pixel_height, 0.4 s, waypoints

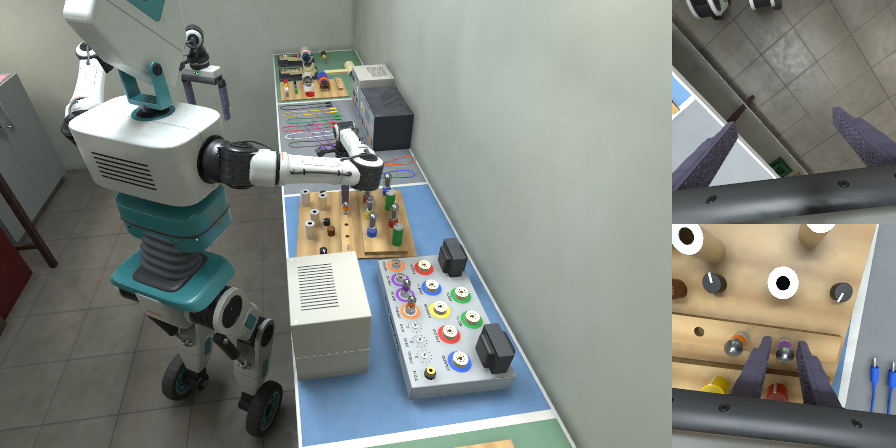R 21 870 1183, 0 100 0, -2 0 100, 34. L -456 633 1377, 0 100 0, -93 0 37, 128. Base. Camera 916, -1 64 77, 100 1 0

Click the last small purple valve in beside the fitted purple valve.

R344196047500500500466 B500500500
